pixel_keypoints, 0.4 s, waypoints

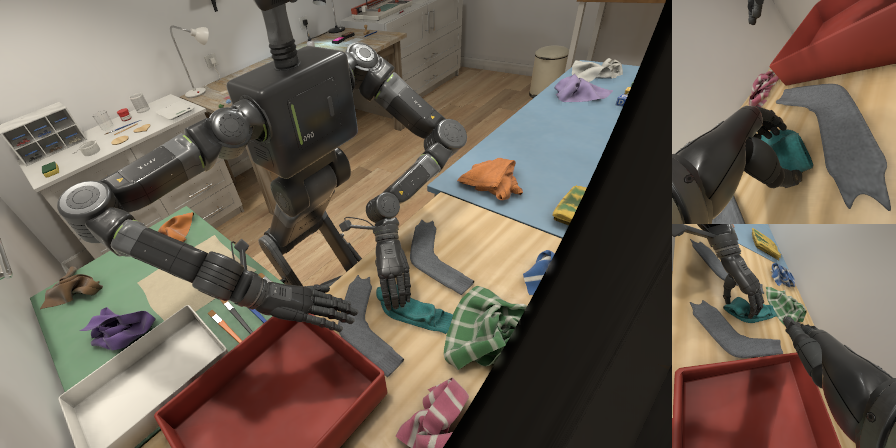R -63 206 808, 22 74 63, 97 -21 -10, 28, tips 56 104 74, 26 141 100, 4 153 102, -17 145 97, -40 123 85. L 136 180 993, 17 88 45, 2 -46 89, 69, tips 15 -5 124, 21 -89 125, 4 -89 126, -13 -90 122, -28 -91 109. Base. Camera 1619, -17 -75 -64

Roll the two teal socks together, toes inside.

R452590500457649500481642499t501500500i500503496m500500500 L547555487550586503554627505t500501500i500499500m500499500r500499500l500499500 B500500500
